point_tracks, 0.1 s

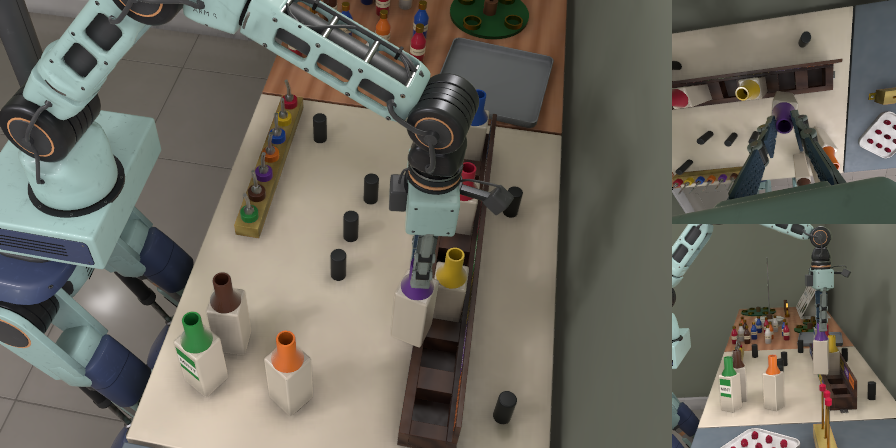R 116 56 1093, 0 63 78, -6 77 -63, 26. Base. Camera 1903, 0 -63 -77
0: (428.3, 207.4, 1.000)
1: (420.0, 250.8, 1.107)
2: (420.2, 277.9, 1.079)
base: (0.000, 0.000, 0.000)

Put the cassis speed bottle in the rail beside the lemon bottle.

0: (442.9, 214.6, 0.993)
1: (433.0, 265.1, 1.092)
2: (435.4, 277.1, 1.080)
